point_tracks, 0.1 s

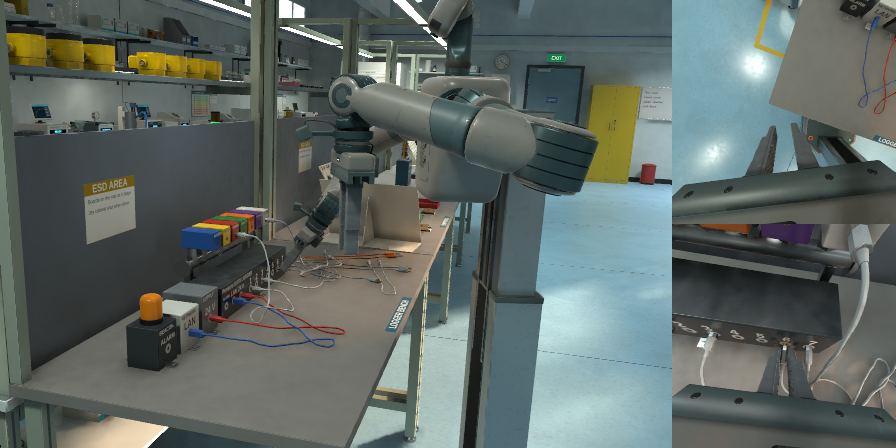R -168 141 1996, -57 76 31, 27 -19 95, 13. L 22 37 1067, -4 98 20, -22 -21 95, 27. Base. Camera 1405, 4 -98 -21
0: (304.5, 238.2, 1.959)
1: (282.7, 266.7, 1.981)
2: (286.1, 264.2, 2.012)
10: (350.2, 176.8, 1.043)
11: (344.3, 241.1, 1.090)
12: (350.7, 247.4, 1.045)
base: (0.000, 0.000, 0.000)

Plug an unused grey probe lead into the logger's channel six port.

0: (301.1, 237.9, 1.962)
1: (279.9, 265.7, 1.990)
2: (282.0, 264.1, 2.009)
10: (350.0, 176.9, 1.043)
11: (344.2, 241.1, 1.090)
12: (350.6, 247.4, 1.045)
